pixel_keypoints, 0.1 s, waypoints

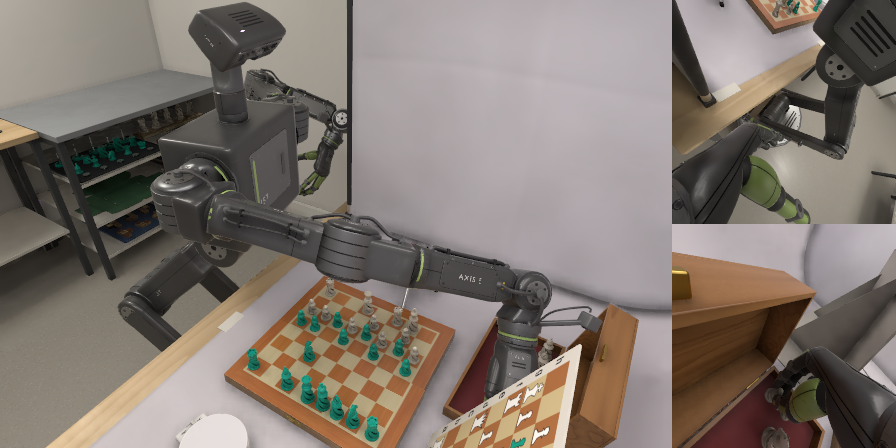R 292 327 705, 2 84 55, -28 53 -80, 5, tips 15 36 124, 24 57 125, 6 54 125, -10 40 65, -21 39 58. L -125 -156 1339, -86 36 35, -25 -92 31, 96, tips 15 12 123, 21 -106 124, 4 -106 125, -13 -107 122, -28 -104 102. Base. Camera 1453, -1 -84 -55

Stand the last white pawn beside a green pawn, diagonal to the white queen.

R695703473677768472678784477t501506499i499497499m500498499r500500496l501501497 L492402499456401499464449500 B500500500
